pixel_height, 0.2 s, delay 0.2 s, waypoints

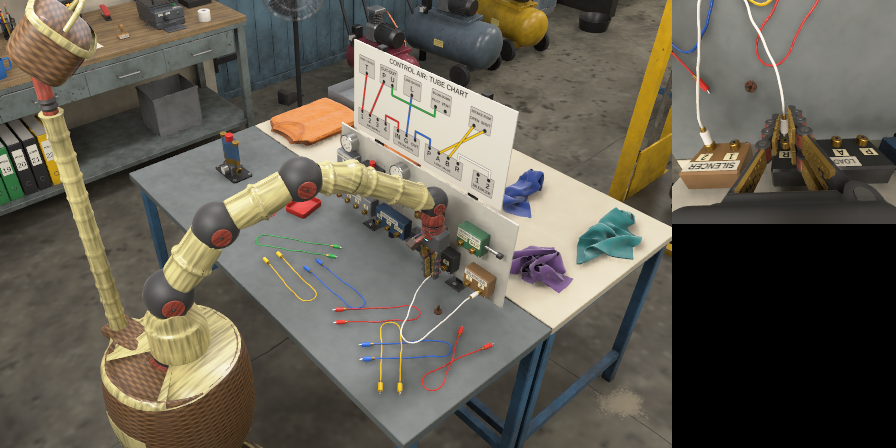R 272 1297 1426, 8 99 6, -63 0 78, 11. Base. Camera 1394, -1 61 79, 100 2 0

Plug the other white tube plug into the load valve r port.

R434269096500500500489 B500500500
